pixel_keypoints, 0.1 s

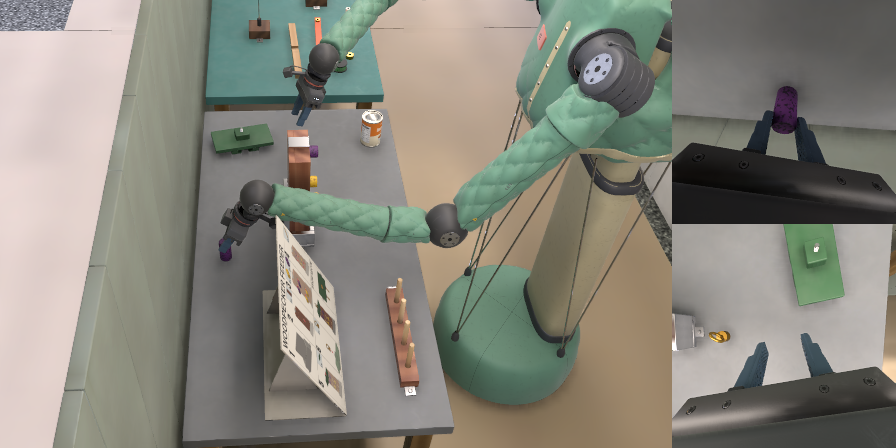R -115 -326 2233, -39 72 58, -30 -69 65, 46. L -297 50 1973, -48 56 67, -14 71 -69, 31. Camera 1527, 4 -69 -72

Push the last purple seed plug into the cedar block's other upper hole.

R476290500 L407486498387533499392515496
